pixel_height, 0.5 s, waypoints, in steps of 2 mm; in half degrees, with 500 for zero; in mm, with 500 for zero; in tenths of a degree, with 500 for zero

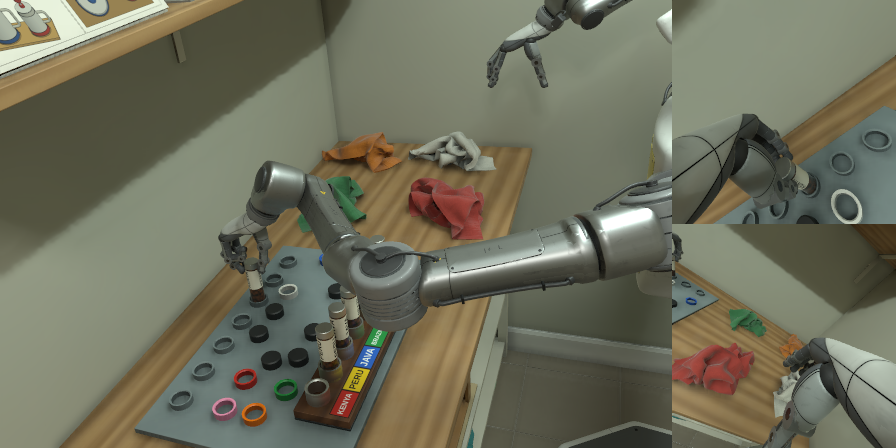R 379 501 1492, 0 100 0, -87 0 49, 104, tips 9 -10 133, 25 112 135, 7 113 135, -11 113 131. L -260 696 1103, 0 100 0, 93 0 -37, 26, tips 15 -28 134, 26 -71 136, 7 -70 135, -11 -43 71. Base. Camera 1602, -6 49 87, 99 12 0

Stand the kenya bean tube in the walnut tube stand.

R516081551500500500500 L249259462500500500480t504468489i498516494m500514494r500500494 B500499500
